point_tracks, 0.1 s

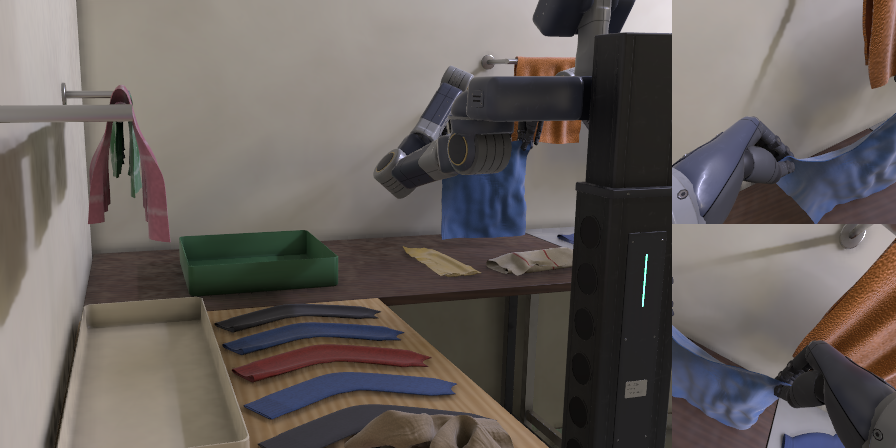R 527 -225 2112, -20 92 33, -26 -37 89, 0, tips 14 39 125, 21 50 125, 3 51 126, -13 47 121, -28 49 110. L 324 -223 2061, 18 87 45, 26 40 -88, 0, tips 15 -38 126, 21 -52 126, 4 -51 126, -12 -47 122, -28 -49 110. Base. Camera 468, 0 -98 -19
0: (533.9, 102.0, 2.073)
1: (523.2, 144.4, 2.103)
2: (519.8, 142.4, 2.121)
3: (0.014, 0.039, 0.125)
4: (0.021, 0.050, 0.125)
5: (0.003, 0.051, 0.126)
6: (-0.013, 0.047, 0.121)
7: (-0.028, 0.049, 0.110)
10: (447.5, 100.9, 2.006)
11: (453.9, 143.2, 2.052)
12: (451.0, 141.0, 2.069)
13: (0.015, -0.038, 0.126)
14: (0.021, -0.052, 0.126)
15: (0.004, -0.051, 0.126)
16: (-0.012, -0.047, 0.122)
17: (-0.028, -0.049, 0.110)
base: (0.000, 0.000, 0.000)

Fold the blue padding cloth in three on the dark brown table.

0: (531.6, 98.8, 2.072)
1: (522.6, 141.4, 2.105)
2: (519.2, 139.4, 2.123)
3: (0.016, 0.061, 0.117)
4: (0.020, 0.039, 0.121)
5: (0.004, 0.047, 0.123)
10: (445.8, 101.2, 2.007)
11: (452.8, 143.4, 2.052)
12: (450.0, 141.2, 2.070)
13: (0.017, -0.061, 0.117)
14: (0.020, -0.038, 0.121)
15: (0.005, -0.045, 0.123)
16: (-0.012, -0.048, 0.122)
